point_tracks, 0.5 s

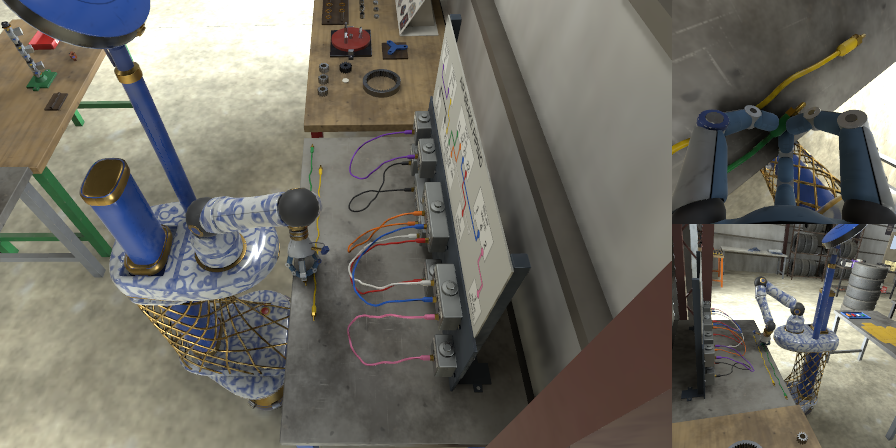R -104 176 1484, 8 91 40, -83 28 -47, 10, tips 0 -15 130, 10 6 126, -9 8 132. Base. Camera 1305, -3 -59 -81
0: (299.4, 244.0, 1.436)
1: (307.5, 274.9, 1.491)
2: (299.5, 278.0, 1.477)
3: (0.000, -0.015, 0.130)
4: (0.010, 0.006, 0.126)
5: (-0.009, 0.008, 0.132)
base: (0.000, 0.000, 0.000)

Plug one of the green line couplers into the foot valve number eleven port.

0: (301.5, 240.2, 1.472)
1: (306.7, 276.2, 1.482)
2: (301.3, 277.0, 1.472)
3: (0.000, -0.008, 0.128)
4: (0.007, 0.004, 0.127)
5: (-0.001, 0.001, 0.125)
